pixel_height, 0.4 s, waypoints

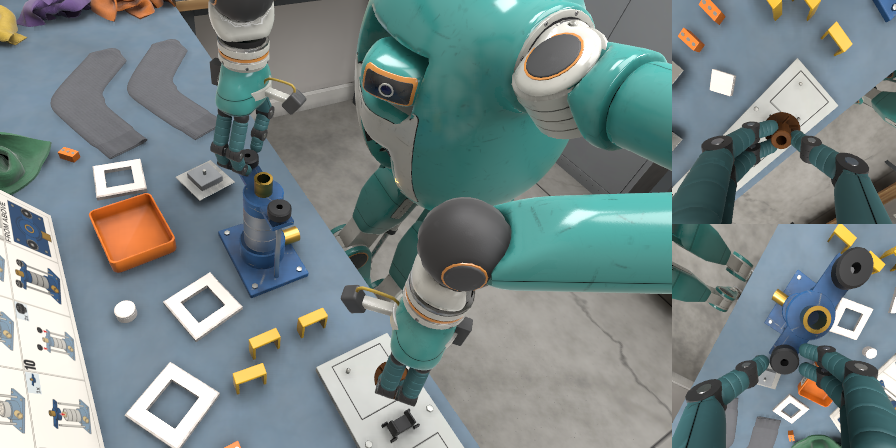R -73 453 520, 1 100 0, -40 1 -92, 32, tips 0 -25 145, 12 24 147, -12 24 146. L 134 507 230, 0 100 0, 30 0 95, 11, tips 0 14 145, 12 -15 146, -12 -14 146. Base. Camera 629, 9 75 66, 99 -12 0

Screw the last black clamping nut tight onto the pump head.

R246153175500396500501t500499500i500500500m500501500 L398369122500500500489t500484493i500513495m500511496 B500500500
